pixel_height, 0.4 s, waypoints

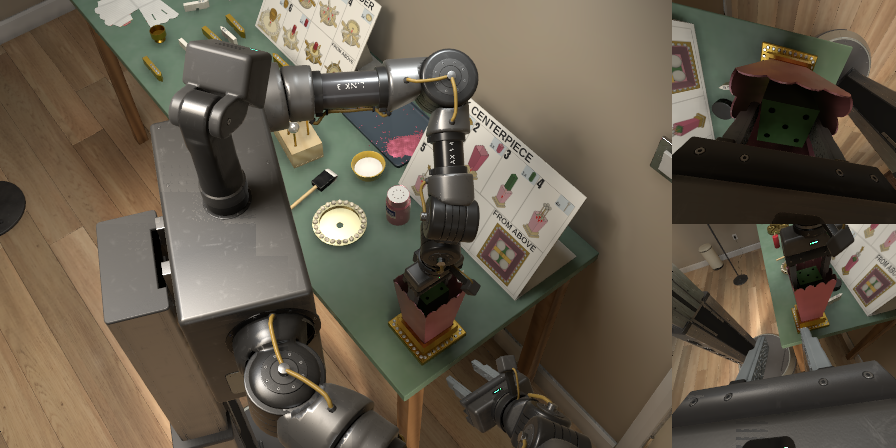R 152 1294 562, -44 57 70, 85 0 53, 45. L 105 1386 788, -6 99 8, -82 0 -57, 66. Base. Camera 1565, -5 82 57, 100 6 0

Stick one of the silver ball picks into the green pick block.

R465375271 L428286192 B500500500
